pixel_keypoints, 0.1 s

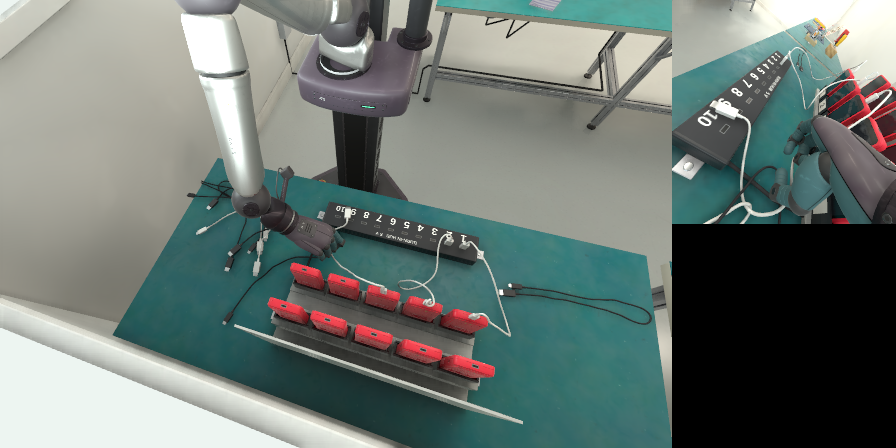R -28 54 776, 15 45 88, 94 20 -26, 10, tips 17 29 107, 18 65 108, 7 44 74, -10 40 66, -21 39 60. Base. Camera 754, -6 -45 -89

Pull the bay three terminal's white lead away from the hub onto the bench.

R481508527487537521495540524t500500499i500500500m500500500r500500500l500500500 B500500500
